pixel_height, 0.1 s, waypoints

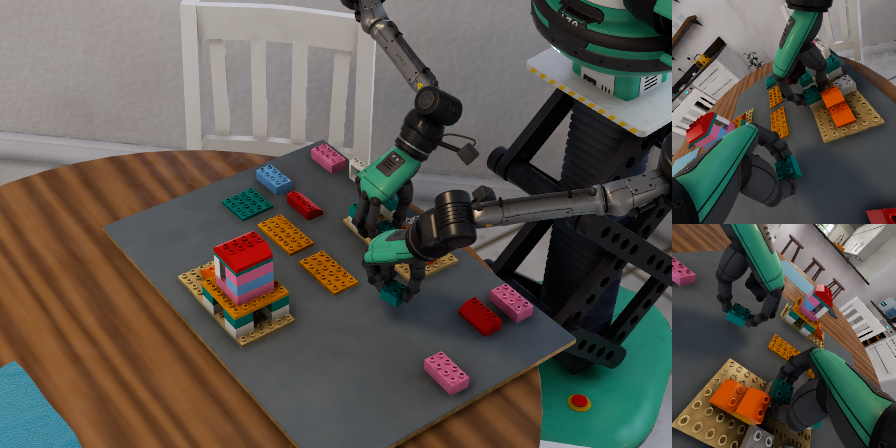R 89 1109 1395, -1 100 0, -83 -1 -56, 25, tips 14 26 124, 24 66 125, 6 66 124, -10 43 56, -22 42 51. L 100 1102 1244, 0 100 0, 76 0 -65, 27, tips 15 -26 124, 24 -67 125, 7 -68 125, -10 -43 56, -22 -42 51. Base. Camera 1162, 1 62 79, 100 -1 0

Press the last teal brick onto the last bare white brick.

R384235039501502499486t504534487i498485495m500485495r500500500l501500500 L394289058500501500486t501486496i499507498m499507498r500500500l501501501 B500501500
